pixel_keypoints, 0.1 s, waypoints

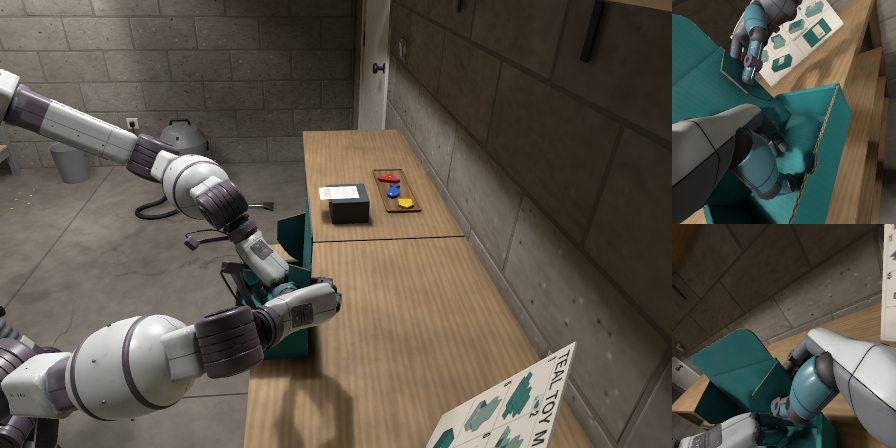R -52 120 879, -8 -9 99, 100 -3 8, 23, tips 21 27 153, 30 70 154, 6 71 154. L -132 183 1020, 11 84 53, -81 -23 54, 40, tips 21 -28 153, 30 -88 155, 6 -88 154. Base. Camera 1568, 1 -86 -51

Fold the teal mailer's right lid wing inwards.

R476617502466595502482593501t501509499i500494499m500496500 L429563506429620507451635503t502501501i500500500m500501500 B500500500
